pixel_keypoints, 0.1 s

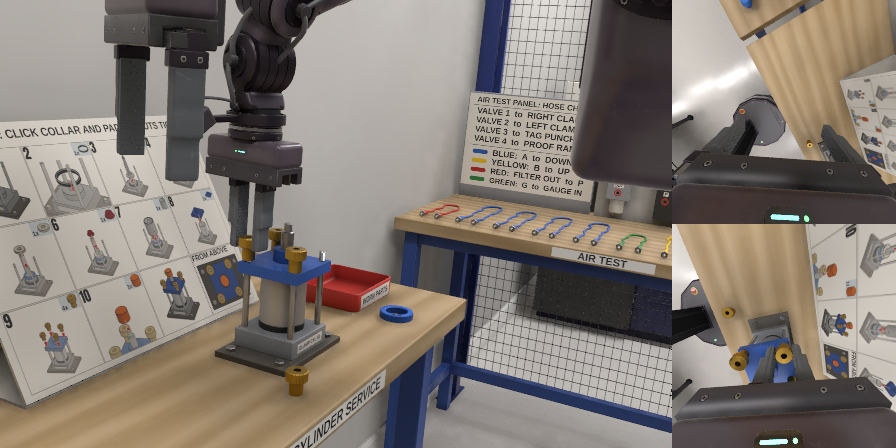R -105 17 879, -8 97 21, -82 -19 54, 23. L -132 -54 531, -8 97 22, -51 -22 83, 110. Base. Camera 358, 8 -97 -21

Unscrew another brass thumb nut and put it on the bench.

R419372500422520513406518489 L323138501 B500500500
